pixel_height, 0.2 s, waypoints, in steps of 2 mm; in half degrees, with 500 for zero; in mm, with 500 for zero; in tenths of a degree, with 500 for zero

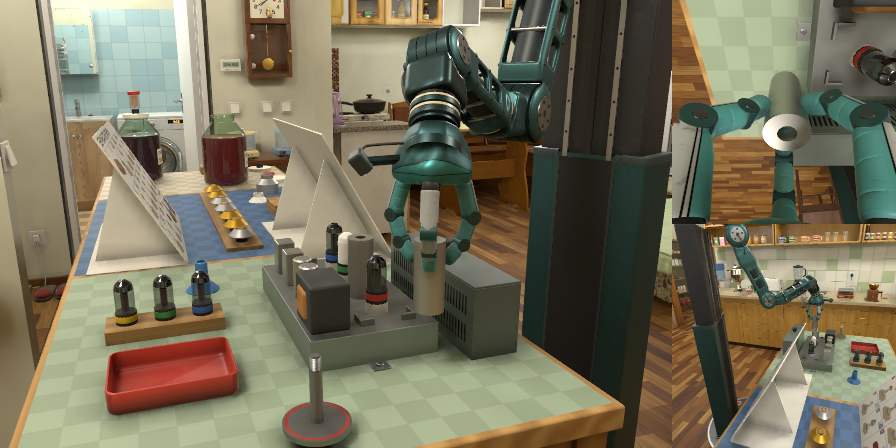R 112 218 682, 0 100 0, 21 0 98, 31, tips 0 -22 151, 22 13 152, -20 12 152. Base. Camera 1215, 0 25 97, 100 2 0

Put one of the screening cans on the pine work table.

R437293476499500500485t500526485i464481476m535482475 B500500500
